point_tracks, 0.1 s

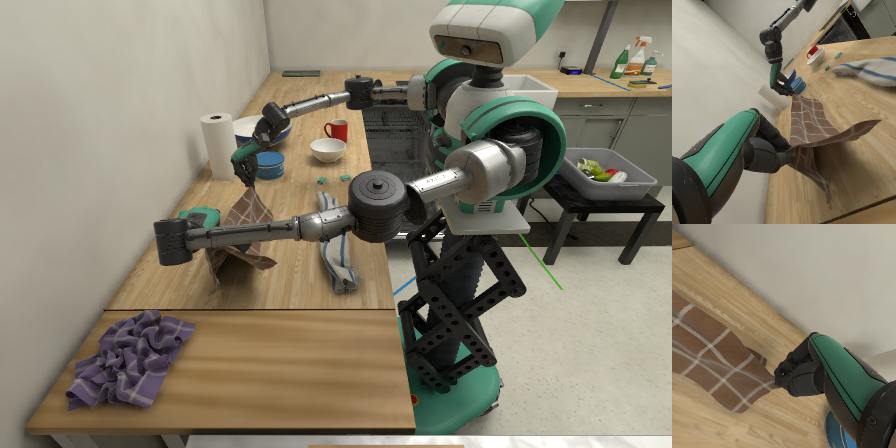R -266 -127 1083, 2 82 58, -100 1 2, 0, tips 14 39 125, 21 49 125, 3 49 126, -12 47 122, -28 49 109. L -269 40 781, -15 52 84, -1 85 -52, 0, tips 12 -38 125, 18 -51 126, 5 -48 126, -12 -47 122, -28 -49 109. Base. Camera 1557, -1 -82 -57
0: (240.7, 143.9, 1.014)
1: (250.7, 181.2, 1.083)
2: (244.1, 181.3, 1.083)
3: (0.014, 0.039, 0.125)
4: (0.021, 0.049, 0.125)
5: (0.003, 0.049, 0.126)
6: (-0.012, 0.047, 0.122)
7: (-0.028, 0.049, 0.109)
10: (203.5, 211.6, 0.680)
11: (211.3, 245.4, 0.776)
12: (213.0, 237.4, 0.786)
13: (0.012, -0.038, 0.125)
14: (0.018, -0.051, 0.126)
15: (0.005, -0.048, 0.126)
16: (-0.012, -0.047, 0.122)
17: (-0.028, -0.049, 0.109)
base: (0.000, 0.000, 0.000)

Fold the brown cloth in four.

0: (240.3, 135.7, 0.999)
1: (250.5, 174.0, 1.068)
2: (243.9, 174.1, 1.068)
3: (0.018, 0.062, 0.116)
4: (0.020, 0.038, 0.121)
5: (0.004, 0.043, 0.123)
6: (-0.012, 0.046, 0.122)
7: (-0.028, 0.050, 0.109)
10: (202.8, 206.0, 0.670)
11: (211.6, 240.5, 0.767)
12: (213.3, 232.4, 0.777)
13: (0.018, -0.062, 0.116)
14: (0.019, -0.036, 0.120)
15: (0.005, -0.042, 0.123)
